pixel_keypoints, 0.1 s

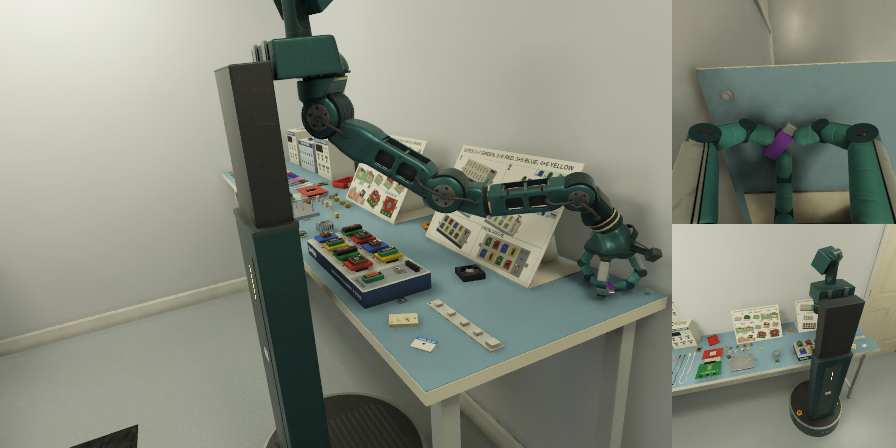R 591 147 960, 11 94 32, -98 5 20, 25, tips 0 -21 135, 18 10 135, -18 10 135. Base. Camera 509, -11 -94 -32

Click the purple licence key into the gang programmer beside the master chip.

R772523500776599501757599499t500502500i499499500m501499500
